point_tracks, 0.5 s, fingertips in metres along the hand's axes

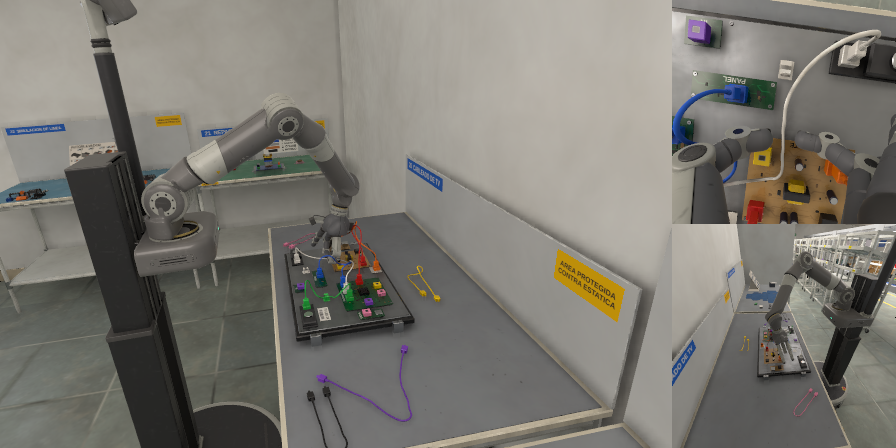R -29 129 1519, -21 95 24, -26 -30 92, 24, tips 0 -25 157, 30 125 157, 0 23 160, -30 124 157. Base. Camera 739, -6 -93 -36
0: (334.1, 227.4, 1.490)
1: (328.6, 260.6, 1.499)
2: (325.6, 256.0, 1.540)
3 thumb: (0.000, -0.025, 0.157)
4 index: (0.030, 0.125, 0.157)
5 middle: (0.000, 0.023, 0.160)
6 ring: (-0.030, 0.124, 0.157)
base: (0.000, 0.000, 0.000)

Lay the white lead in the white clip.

0: (334.1, 227.4, 1.490)
1: (328.1, 259.7, 1.506)
2: (326.1, 256.8, 1.533)
3 thumb: (0.000, -0.018, 0.157)
5 middle: (0.000, 0.013, 0.160)
6 ring: (-0.030, 0.125, 0.157)
